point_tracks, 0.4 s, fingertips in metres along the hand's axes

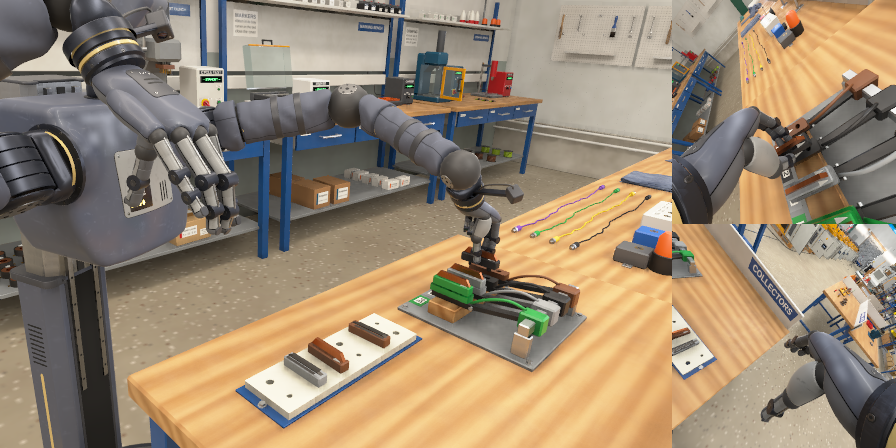R -157 -18 523, -6 94 34, 92 18 -34, 96, tips 15 -12 123, 21 106 124, 4 106 125, -13 107 122, -28 104 102. L 302 66 1083, -4 94 33, -68 22 -70, 15, tips 15 -31 124, 23 -61 125, 7 -61 125, -10 -42 56, -22 -42 51. Base. Camera 1392, 6 -94 -34
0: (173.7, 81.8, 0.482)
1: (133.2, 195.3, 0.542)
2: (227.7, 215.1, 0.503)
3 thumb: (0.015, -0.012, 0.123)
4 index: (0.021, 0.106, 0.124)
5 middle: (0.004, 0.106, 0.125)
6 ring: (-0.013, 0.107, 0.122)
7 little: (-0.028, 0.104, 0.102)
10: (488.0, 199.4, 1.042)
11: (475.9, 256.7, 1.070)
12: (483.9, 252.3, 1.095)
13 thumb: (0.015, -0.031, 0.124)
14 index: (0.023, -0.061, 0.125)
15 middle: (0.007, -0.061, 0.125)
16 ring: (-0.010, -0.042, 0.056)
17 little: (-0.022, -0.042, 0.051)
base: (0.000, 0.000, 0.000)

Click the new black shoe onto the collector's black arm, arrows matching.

0: (172.5, 81.1, 0.483)
1: (132.2, 194.7, 0.543)
2: (226.7, 214.3, 0.503)
10: (486.9, 200.9, 1.043)
11: (476.7, 257.2, 1.077)
12: (481.5, 254.6, 1.091)
13 thumb: (0.017, -0.051, 0.117)
14 index: (0.022, -0.050, 0.121)
15 middle: (0.006, -0.051, 0.121)
17 little: (-0.021, -0.042, 0.051)
